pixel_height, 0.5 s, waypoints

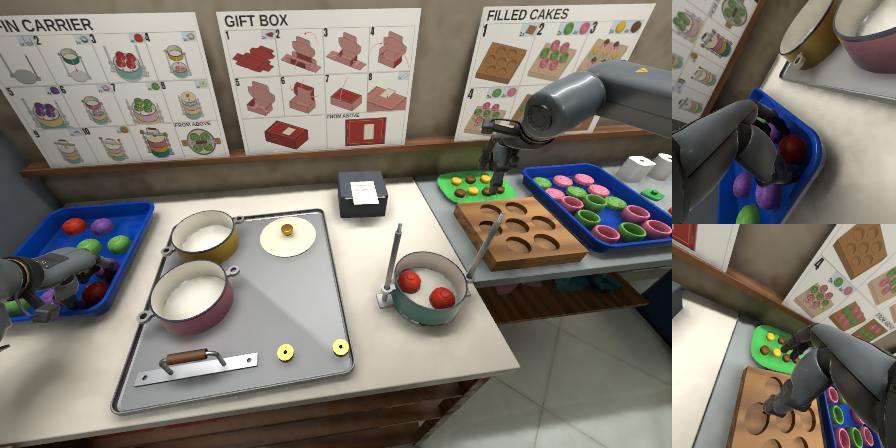R 345 361 538, 0 100 0, 24 0 97, 76, tips 17 0 124, 28 93 125, 6 93 124, -13 40 67. L -487 488 326, -23 97 9, -17 5 -98, 31, tips 16 -13 123, 26 -79 125, 6 -44 75, -13 -40 67. Base. Head -7 43. Camera 511, 0 69 73, 100 0 0

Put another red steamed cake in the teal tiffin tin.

R490175150500500500499t499501500i500500500m500500500r500500501 L091288024500500500493t501495500i500505500m500500500r500500499 B500500500
